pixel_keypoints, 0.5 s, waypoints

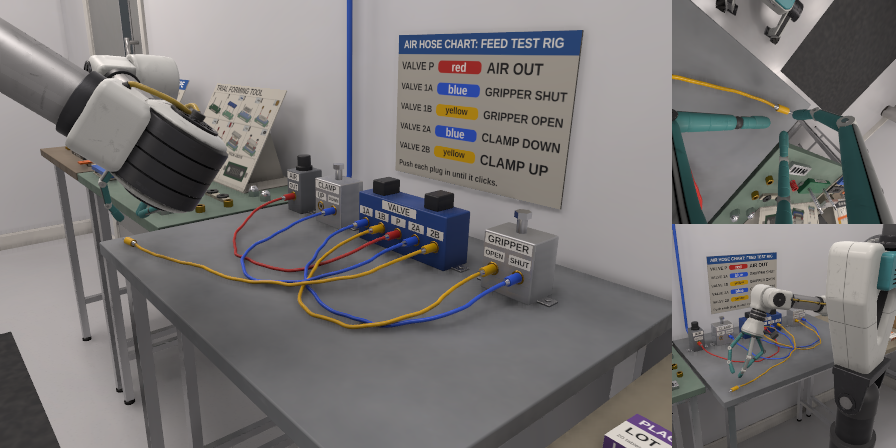R -394 -14 1067, -32 77 56, -67 -59 44, 34, tips 0 -27 168, 19 11 200, -19 11 199. Base. Camera 1227, -1 -95 -31

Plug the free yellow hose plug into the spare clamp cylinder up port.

R308456517309541515294514517t500500500i501499500m500500500 B500500500
